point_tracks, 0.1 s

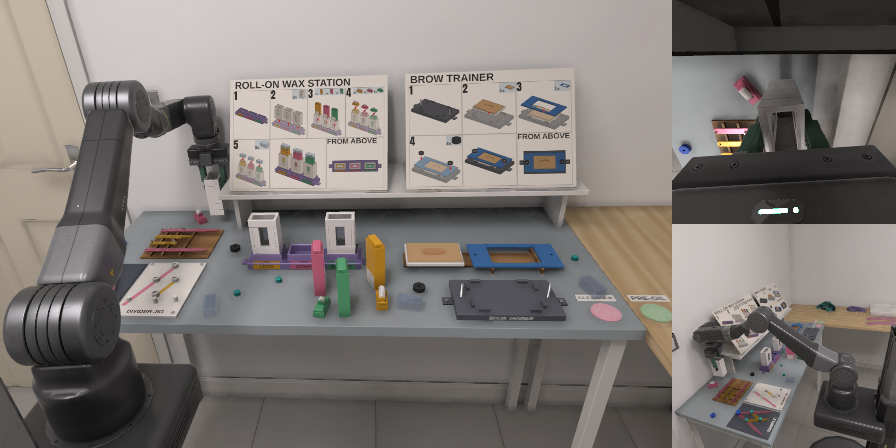R -356 -114 1365, 5 88 48, 100 -5 -2, 42. Base. Camera 1504, -5 -88 -48
0: (207.1, 145.4, 1.308)
1: (204.2, 184.8, 1.366)
2: (224.9, 183.8, 1.365)
base: (0.000, 0.000, 0.000)

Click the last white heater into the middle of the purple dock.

0: (198.8, 139.6, 1.270)
1: (197.9, 180.4, 1.328)
2: (215.7, 179.5, 1.327)
